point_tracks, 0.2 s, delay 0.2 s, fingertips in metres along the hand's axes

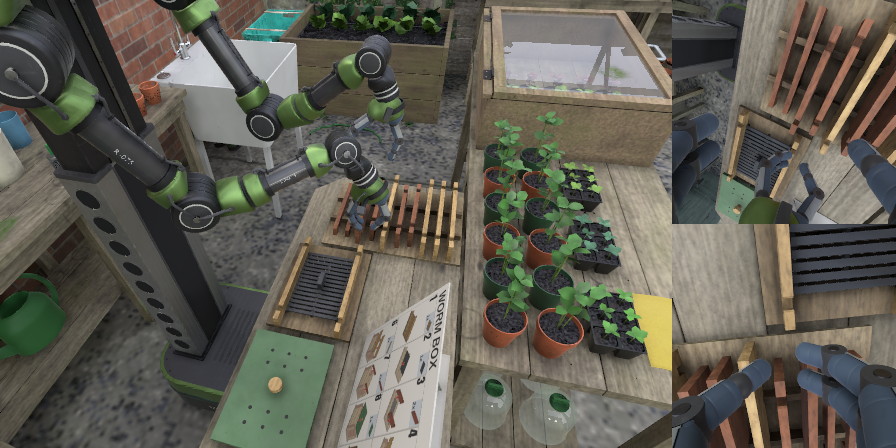R 80 -1 1040, -1 69 72, -97 -19 16, 19, tips 0 -19 145, 12 17 146, -12 17 146. L 91 -194 1047, -28 76 59, 96 22 17, 100, tips 0 59 146, 12 -58 147, -12 -58 147. Base. Camera 864, -4 -70 -71
0: (369.2, 188.1, 0.953)
1: (373.1, 224.2, 1.037)
2: (358.4, 221.4, 1.043)
3 thumb: (0.000, -0.019, 0.145)
4 index: (0.012, 0.017, 0.146)
5 middle: (-0.012, 0.017, 0.146)
10: (385.7, 106.6, 0.976)
11: (390.9, 154.7, 1.058)
12: (347.8, 143.3, 1.037)
13 thumb: (0.000, 0.059, 0.146)
14 index: (0.012, -0.058, 0.147)
15 middle: (-0.012, -0.058, 0.147)
base: (0.000, 0.000, 0.000)

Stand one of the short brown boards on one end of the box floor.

0: (368.8, 189.1, 0.950)
1: (372.7, 225.1, 1.034)
2: (358.1, 222.3, 1.040)
3 thumb: (0.000, -0.018, 0.145)
10: (385.3, 107.2, 0.972)
11: (390.6, 155.4, 1.054)
12: (347.2, 144.0, 1.033)
13 thumb: (0.000, 0.060, 0.145)
base: (0.001, 0.019, 0.000)
